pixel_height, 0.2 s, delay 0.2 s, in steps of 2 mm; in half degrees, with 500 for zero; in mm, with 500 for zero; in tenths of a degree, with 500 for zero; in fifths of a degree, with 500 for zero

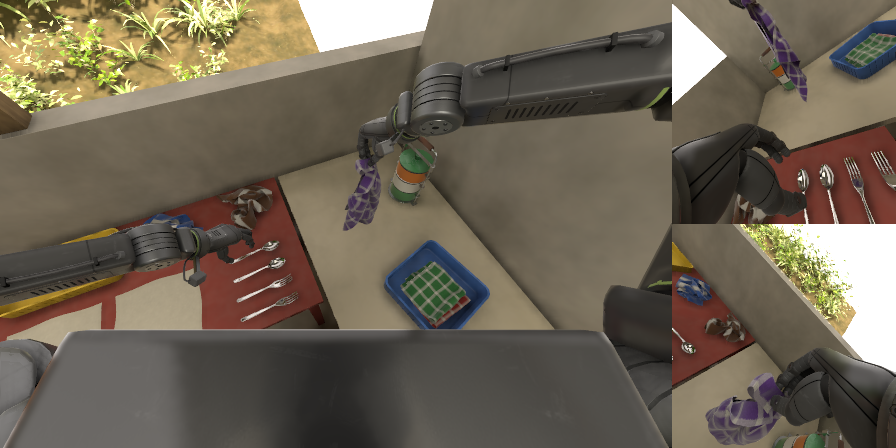R 74 356 367, 0 100 0, -56 0 83, 1, tips 15 34 103, 20 47 105, 5 47 104, -9 36 47, -18 35 43. L -248 539 228, 0 100 0, -63 0 -77, 45, tips 12 -10 105, 20 -68 106, 5 -68 105, -8 -34 55, -18 -32 50. Base. Head 0 60. Camera 1577, 0 87 50, 100 0 0

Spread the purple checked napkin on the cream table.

R361182592500500500499t499511496i498493497m500495498r500500500l500500500 L259252514501493500501t500500500i500500500m500500500l500500500 E501500
